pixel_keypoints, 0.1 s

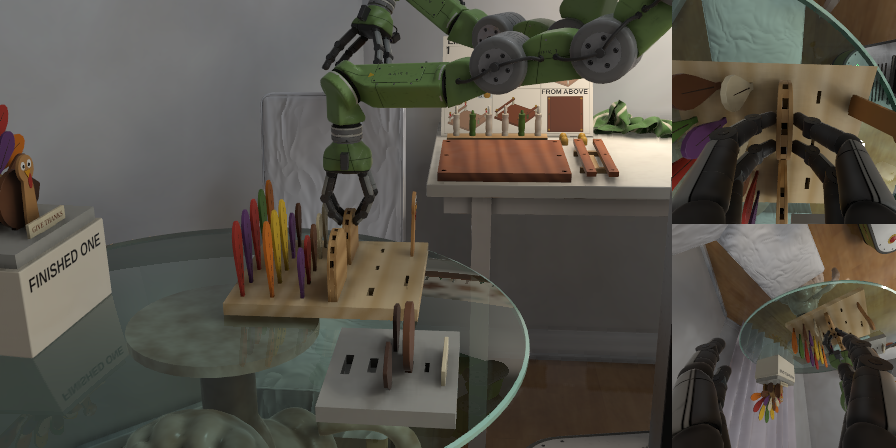R 44 -340 1987, -35 93 -12, 73 19 -65, 126, tips 18 -74 147, 18 74 147, -18 74 147, -18 -74 147. L 26 -18 1742, 4 94 33, 99 2 -15, 14, tips 18 15 147, 18 -15 147, -18 -15 147, -18 15 147. Base. Camera 651, -3 -95 -32

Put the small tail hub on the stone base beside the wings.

R537198500i500500500m500500500r500500500 L510396500517485501507485499t500488495i500519491m500518492r500482492 B500500500
